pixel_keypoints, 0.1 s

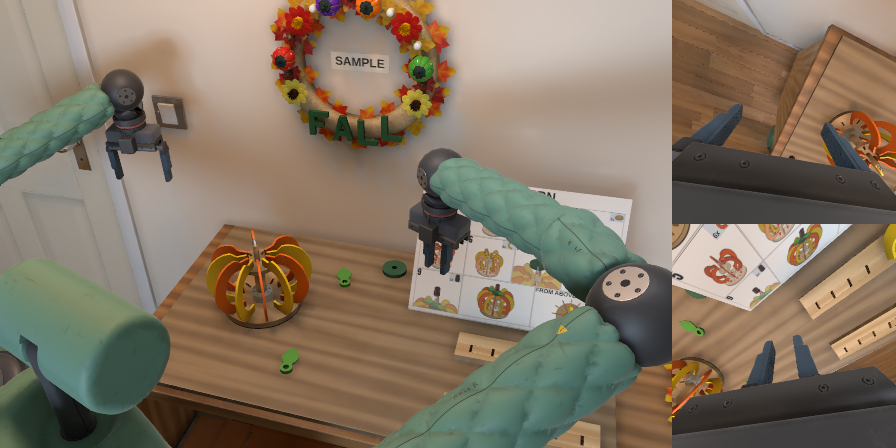R 199 79 1309, 5 82 57, 73 36 -58, 26. L -444 -115 1534, 5 82 57, 98 6 -17, 110. Camera 1022, -5 -82 -57

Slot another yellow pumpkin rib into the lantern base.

R636494481621564481642576483 L297355500
